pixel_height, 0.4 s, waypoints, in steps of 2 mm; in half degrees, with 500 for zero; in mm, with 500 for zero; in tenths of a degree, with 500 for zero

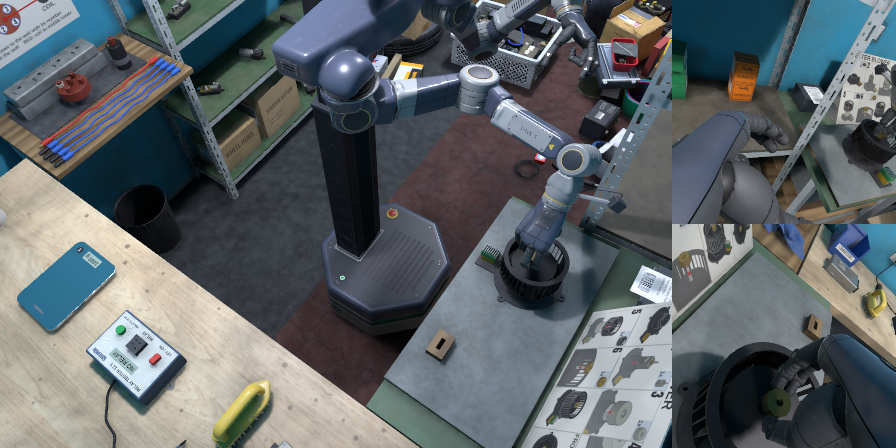R 341 1035 594, 0 100 0, -64 0 -77, 26, tips 16 25 125, 24 66 125, 7 67 125, -10 42 56, -22 42 51. L 479 903 1053, -50 57 -65, -79 -1 61, 80, tips 15 1 125, 24 -94 125, 6 -94 125, -10 -40 66, -21 -39 59. Base. Camera 2060, -8 82 57, 99 10 0

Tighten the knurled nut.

R535255512500416500505t500498500i500504500m500503500r500499504l500498504 L564067578t500500499m500500500r500500500l500500500 B500500500
